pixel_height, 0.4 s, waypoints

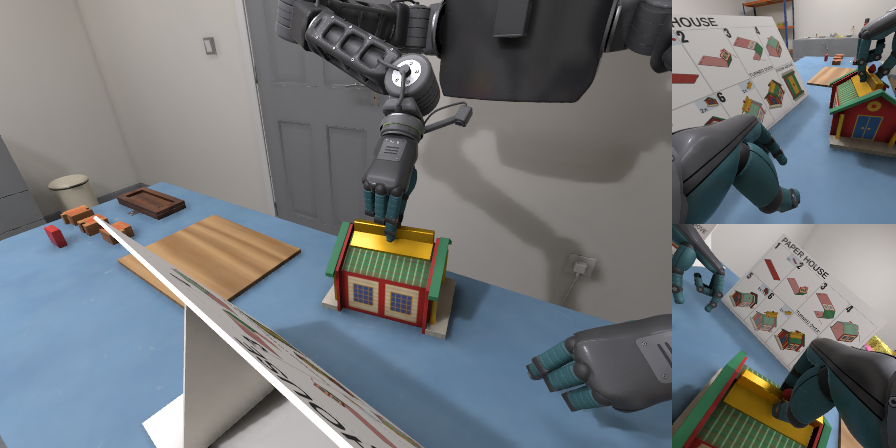R 73 268 454, -4 100 -3, -45 -5 -89, 1, tips 15 34 124, 16 56 126, 6 45 63, -10 43 56. L 226 328 247, -8 88 47, 99 0 16, 21, tips 15 -22 124, 16 -73 126, 6 -43 74, -10 -40 66. Base. Camera 397, -3 48 87, 100 5 0

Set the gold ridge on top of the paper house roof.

R391230129500500500508t500493500i499508500m500500501r500500501 L560368069500500500499t500500500i500500500m500500500r500500500
